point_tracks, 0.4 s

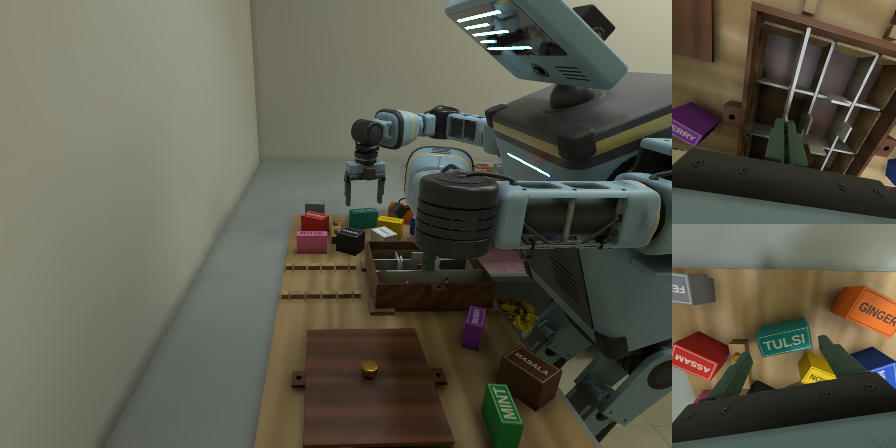R 86 -73 1243, -1 92 39, 96 -10 26, 92. L 203 87 881, -2 92 39, -4 -39 92, 3. Base. Camera 511, 2 -92 -39
0: (364.7, 161.2, 1.196)
1: (345.7, 200.9, 1.228)
2: (379.9, 198.0, 1.258)
10: (434.0, 211.8, 0.835)
11: (426.4, 260.4, 0.892)
12: (429.1, 265.5, 0.871)
base: (0.000, 0.000, 0.000)

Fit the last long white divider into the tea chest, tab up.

10: (433.4, 217.5, 0.840)
11: (425.8, 265.4, 0.898)
12: (428.5, 270.8, 0.876)
